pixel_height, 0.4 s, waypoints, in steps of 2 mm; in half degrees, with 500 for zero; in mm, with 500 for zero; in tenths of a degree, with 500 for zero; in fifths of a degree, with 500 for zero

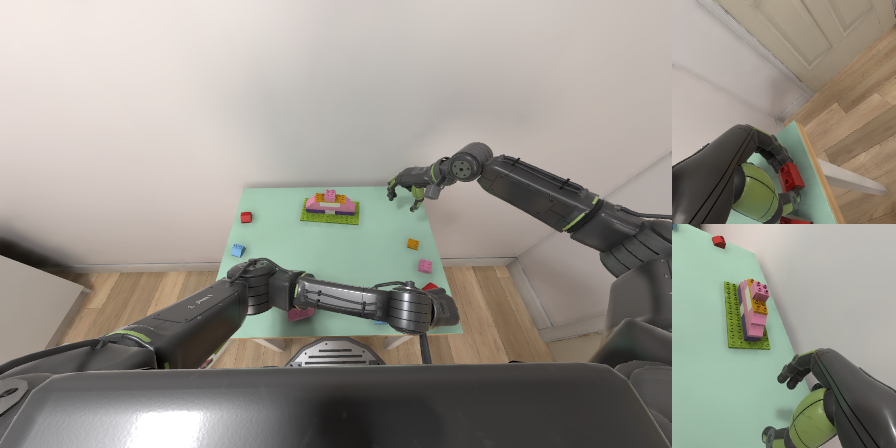R 196 505 433, 2 100 0, -71 2 70, 54, tips 15 12 125, 24 81 125, 6 81 125, -10 40 66, -21 40 59. L 220 580 125, -2 99 16, -99 0 -11, 26, tips 15 -27 124, 23 -69 125, 6 -68 125, -9 -40 59, -21 -40 54. Base. Head -1 55. Camera 1347, 0 82 57, 100 0 0

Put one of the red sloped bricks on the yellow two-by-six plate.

R402201421500501501501t500500500i500500500m500500500l499500500 L429314395499500499486t502475491i499513496m500514495r499498497l500499498 B501500500 E499499
